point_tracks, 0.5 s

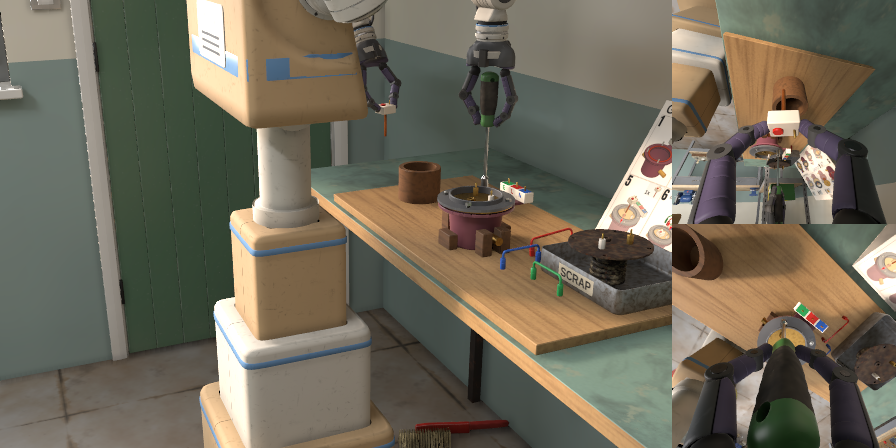R 290 -202 1563, 2 94 34, 84 17 -52, 23, tips 0 -20 146, 0 19 146. L 110 -272 1860, 30 95 -7, 80 -21 56, 31, tips 0 24 146, 0 -23 146. Base. Camera 591, -1 -94 -34
0: (489.8, 53.7, 1.522)
1: (476.4, 116.1, 1.574)
2: (497.4, 118.4, 1.552)
3: (0.000, -0.020, 0.146)
4: (0.000, 0.019, 0.146)
10: (367.6, 53.8, 1.868)
11: (392.1, 101.8, 1.874)
12: (374.9, 104.8, 1.846)
13: (0.000, 0.024, 0.146)
14: (0.000, -0.023, 0.146)
base: (0.000, 0.000, 0.000)

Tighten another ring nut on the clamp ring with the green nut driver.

0: (490.0, 53.9, 1.522)
1: (486.9, 115.9, 1.575)
2: (487.1, 119.0, 1.550)
3: (0.000, -0.007, 0.141)
4: (0.000, 0.000, 0.139)
10: (367.7, 53.7, 1.868)
11: (389.7, 102.2, 1.870)
12: (377.6, 104.3, 1.850)
13: (0.000, 0.012, 0.142)
14: (0.000, -0.007, 0.141)
